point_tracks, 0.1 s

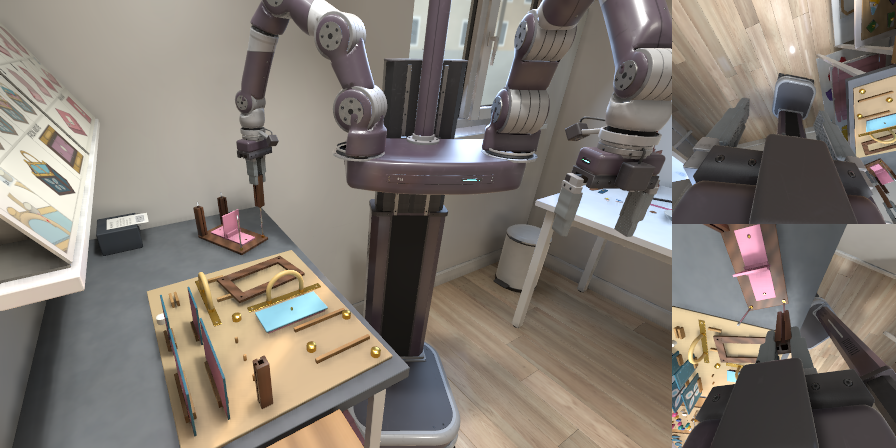R -237 -136 1062, -2 89 45, 53 -37 76, 21. L 413 4 565, -1 89 45, -100 -1 -2, 94. Base. Camera 578, 1 -89 -45
0: (252.8, 138.1, 1.008)
1: (251.5, 179.9, 1.046)
2: (261.1, 176.1, 1.078)
10: (621.0, 151.8, 0.511)
11: (557.3, 225.0, 0.564)
12: (627.5, 225.5, 0.566)
base: (0.000, 0.000, 0.000)

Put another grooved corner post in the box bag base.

0: (253.8, 146.6, 1.019)
1: (255.0, 186.6, 1.065)
2: (259.6, 184.6, 1.080)
10: (620.9, 151.7, 0.511)
11: (557.2, 224.9, 0.564)
12: (627.3, 225.4, 0.566)
